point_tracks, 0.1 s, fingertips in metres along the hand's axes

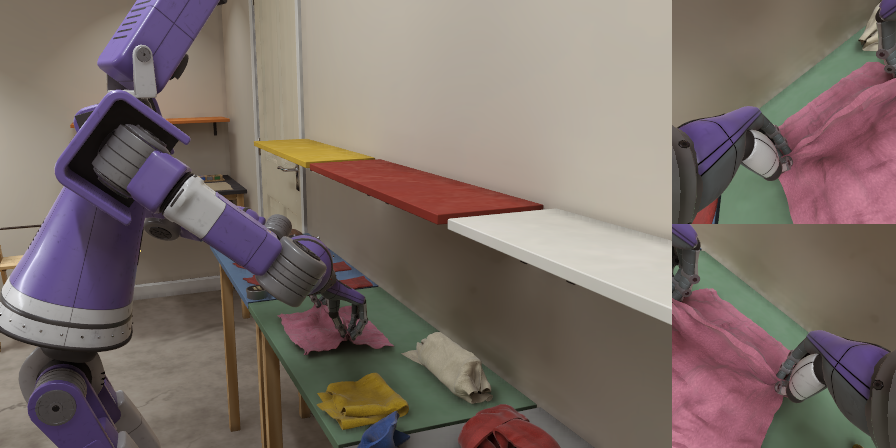R 24 245 1493, 2 97 22, 92 -11 37, 0, tips 16 41 123, 21 56 125, 4 56 124, -13 51 122. L -41 204 1691, 2 98 22, -96 8 -26, 0, tips 16 -42 122, 21 -57 124, 4 -58 124, -13 -55 122. Base. Camera 605, -2 -98 -22
0: (344.4, 280.4, 1.467)
1: (341.4, 331.4, 1.490)
2: (349.4, 330.0, 1.497)
3 thumb: (0.016, 0.041, 0.123)
4 index: (0.021, 0.056, 0.125)
5 middle: (0.004, 0.056, 0.124)
6 ring: (-0.013, 0.051, 0.122)
10: (317.9, 257.3, 1.665)
11: (315.4, 302.6, 1.688)
12: (323.1, 301.7, 1.693)
13 thumb: (0.016, -0.042, 0.122)
14 index: (0.021, -0.057, 0.124)
15 middle: (0.004, -0.058, 0.124)
16 ring: (-0.013, -0.055, 0.122)
base: (0.000, 0.000, 0.000)

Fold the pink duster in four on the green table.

0: (343.9, 275.3, 1.464)
1: (341.3, 326.5, 1.487)
2: (349.4, 325.0, 1.494)
3 thumb: (0.016, 0.047, 0.121)
4 index: (0.021, 0.050, 0.123)
5 middle: (0.004, 0.054, 0.124)
10: (317.4, 252.8, 1.662)
11: (315.4, 298.2, 1.685)
12: (323.0, 297.3, 1.691)
13 thumb: (0.016, -0.044, 0.121)
14 index: (0.021, -0.054, 0.123)
